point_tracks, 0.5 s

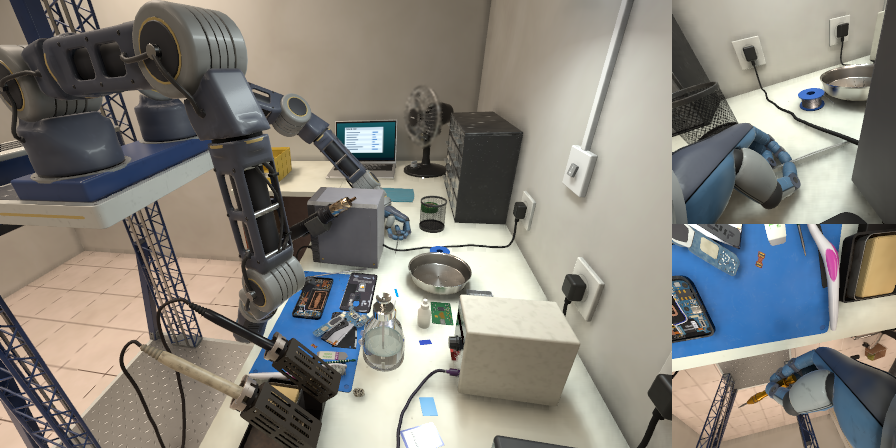R -180 188 666, -43 -3 90, -15 99 -4, 0, tips 20 36 102, 20 49 106, 4 41 103, -9 32 50. L 198 53 1018, -2 99 -15, -99 0 15, 0, tips 15 -31 91, 16 -43 92, 5 -36 58, -8 -34 51. Camera 516, -6 -89 -45
0: (260.2, 334.1, 0.558)
1: (248.4, 309.5, 0.667)
2: (246.8, 319.2, 0.666)
3: (0.020, 0.036, 0.102)
4: (0.020, 0.049, 0.106)
5: (0.004, 0.041, 0.103)
6: (-0.009, 0.032, 0.050)
10: (397.9, 202.3, 1.035)
11: (394.9, 239.7, 1.019)
12: (401.4, 239.7, 1.016)
13: (0.015, -0.031, 0.091)
14: (0.016, -0.043, 0.092)
15: (0.005, -0.036, 0.058)
16: (-0.008, -0.034, 0.051)

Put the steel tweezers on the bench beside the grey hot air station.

0: (260.3, 334.3, 0.558)
1: (248.5, 309.6, 0.667)
2: (246.9, 319.3, 0.666)
3: (0.016, 0.041, 0.100)
4: (0.019, 0.041, 0.103)
5: (0.005, 0.041, 0.103)
10: (397.9, 203.0, 1.036)
11: (394.8, 240.4, 1.020)
12: (401.3, 240.5, 1.017)
13: (0.015, -0.034, 0.090)
14: (0.016, -0.040, 0.090)
16: (-0.008, -0.034, 0.052)
